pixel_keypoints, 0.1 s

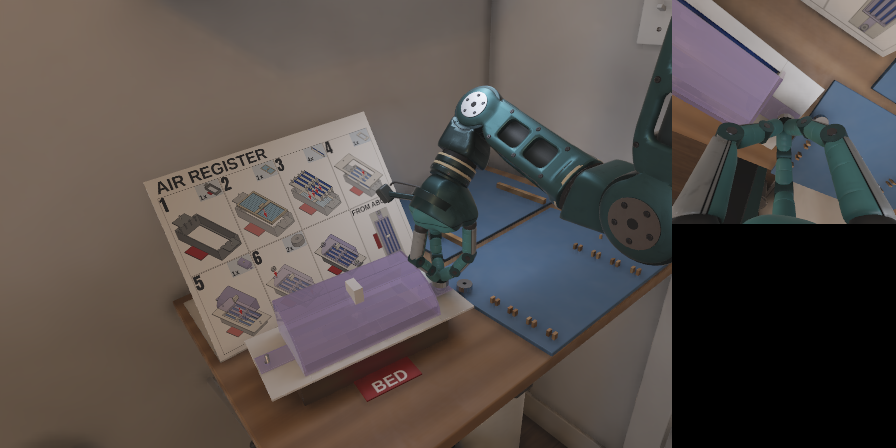R 162 74 729, 7 88 47, 85 -30 43, 0, tips 0 -10 149, 8 5 149, -5 3 150. Base. Camera 525, -12 -86 -49

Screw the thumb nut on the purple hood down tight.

R605466500596574499608565501t500499500i499499499m502499499 B500500500
